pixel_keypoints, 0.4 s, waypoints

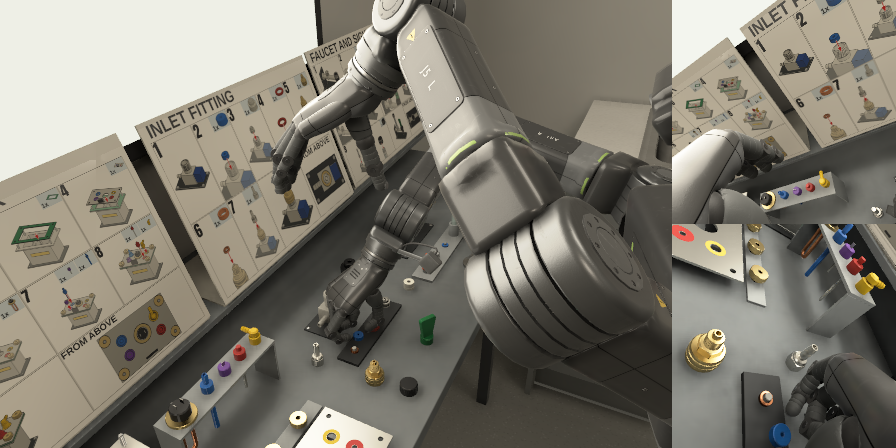R 36 193 915, 7 86 51, -87 30 -40, 16, tips 17 25 106, 17 68 107, 6 43 75, -9 40 66, -21 39 60. L -3 -56 665, 7 86 51, 97 6 -23, 96, tips 15 12 123, 21 -106 124, 4 -106 125, -13 -107 122, -28 -104 102. Base. Camera 638, -6 -86 -51

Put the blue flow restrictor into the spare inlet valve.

R516583499528662498513672500t500504500i500495500m500500501r500500500l500500500 L489289501542435500452429500 B500500500
